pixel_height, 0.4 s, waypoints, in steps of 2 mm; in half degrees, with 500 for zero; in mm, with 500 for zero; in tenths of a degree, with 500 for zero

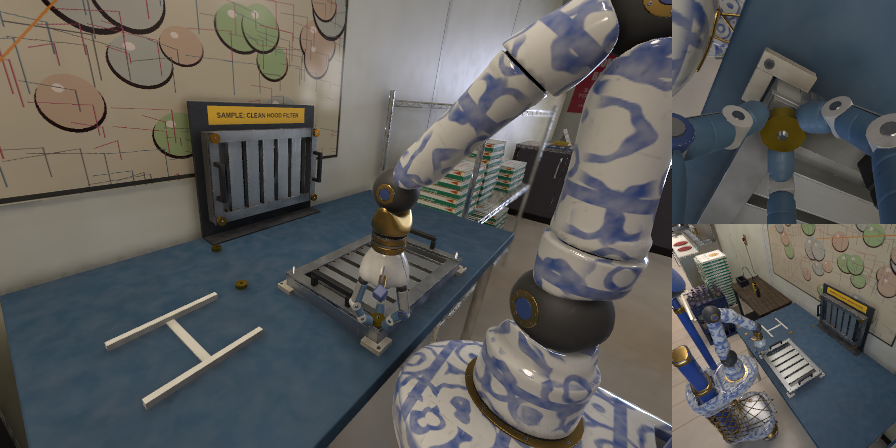R 106 384 464, 0 100 -1, -73 1 69, 21, tips 0 -19 145, 15 8 144, -17 8 145. Base. Camera 1301, 3 39 92, 100 -7 0

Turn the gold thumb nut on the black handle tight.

R376315460500604500484t500516491i476493485m522488486 B500500500
